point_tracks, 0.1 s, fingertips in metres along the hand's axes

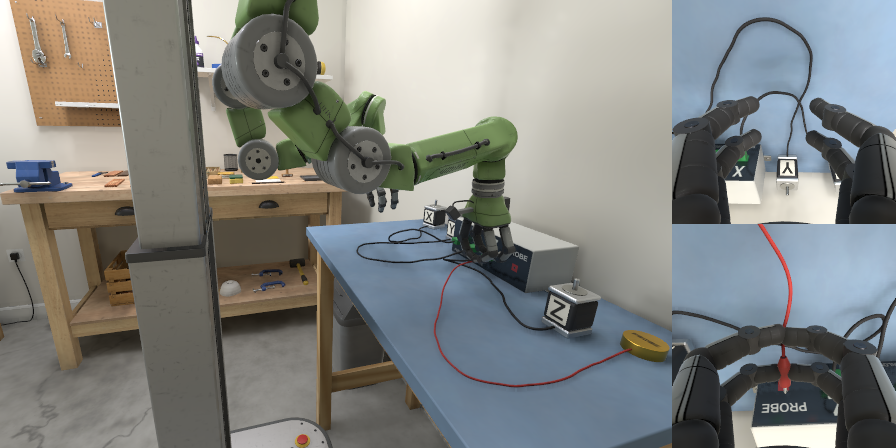R 316 79 737, 8 94 34, -29 -31 91, 0, tips 21 -5 130, 18 4 131, -18 10 130, -18 -10 130. L 130 -58 954, 18 93 32, -26 -27 93, 46, tips 19 31 146, 18 -31 146, -18 -31 147, -18 31 147. Base. Camera 350, 2 -96 -29
0: (485.2, 206.8, 0.695)
1: (484.7, 261.6, 0.728)
2: (478.4, 257.9, 0.746)
3 thumb: (0.021, -0.005, 0.130)
4 index: (0.018, 0.004, 0.131)
5 middle: (-0.018, 0.010, 0.130)
6 ring: (-0.018, -0.010, 0.130)
10: (375.4, 159.9, 0.916)
11: (377.0, 199.9, 0.985)
12: (386.1, 204.9, 0.924)
13 thumb: (0.019, 0.031, 0.146)
14 index: (0.018, -0.031, 0.146)
15 middle: (-0.018, -0.031, 0.147)
16 ring: (-0.018, 0.031, 0.147)
base: (0.000, 0.000, 0.000)

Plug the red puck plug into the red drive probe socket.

0: (494.7, 217.4, 0.711)
1: (490.1, 272.0, 0.737)
2: (483.6, 268.2, 0.756)
3 thumb: (0.018, 0.021, 0.104)
4 index: (0.018, -0.034, 0.087)
5 middle: (-0.018, -0.028, 0.093)
6 ring: (-0.018, 0.027, 0.093)
10: (375.3, 159.9, 0.916)
11: (377.0, 199.9, 0.985)
12: (386.1, 204.9, 0.924)
13 thumb: (0.019, 0.032, 0.146)
